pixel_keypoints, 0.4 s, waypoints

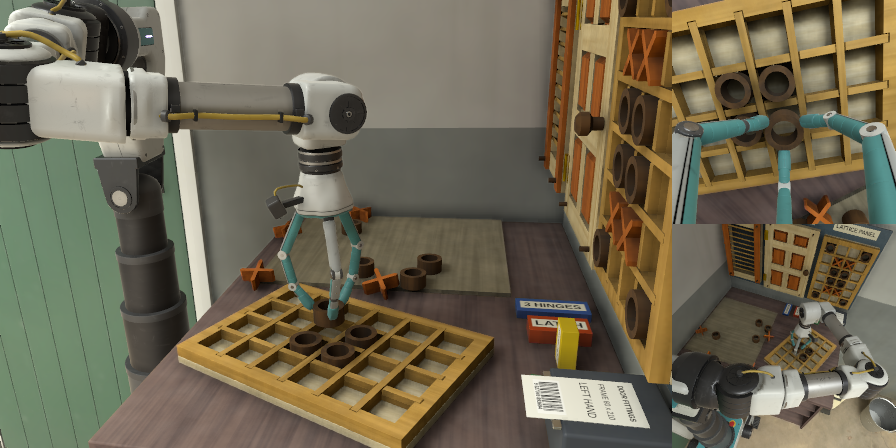R -11 117 868, 5 94 33, -23 -31 92, 41, tips 0 -26 199, 23 14 199, -23 14 199. Base. Camera 458, -4 -95 -32

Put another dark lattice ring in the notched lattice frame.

R488505504495630511488610495t500509498i487493496m512493496 B500500500
